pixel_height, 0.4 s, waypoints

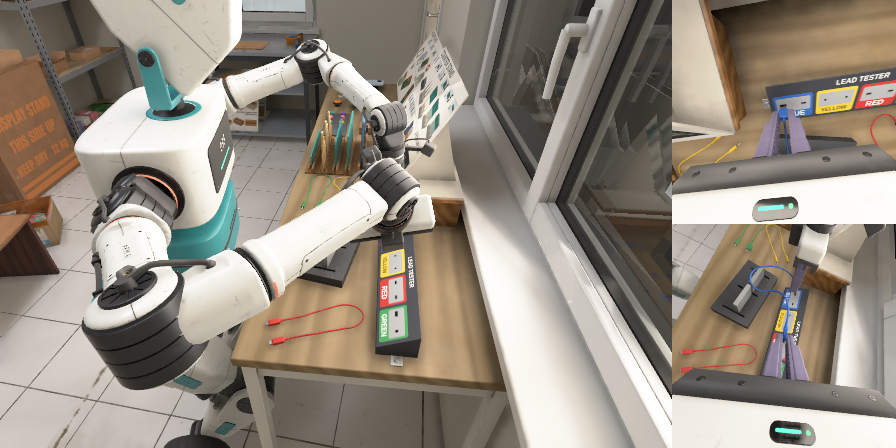R 98 475 559, 13 82 56, 99 -17 2, 7. L 130 578 769, 9 100 -2, -10 -1 -99, 16. Base. Camera 657, 0 61 79, 100 0 0

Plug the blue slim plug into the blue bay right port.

R388242183500500500493 L390223069500500500484 B500500500
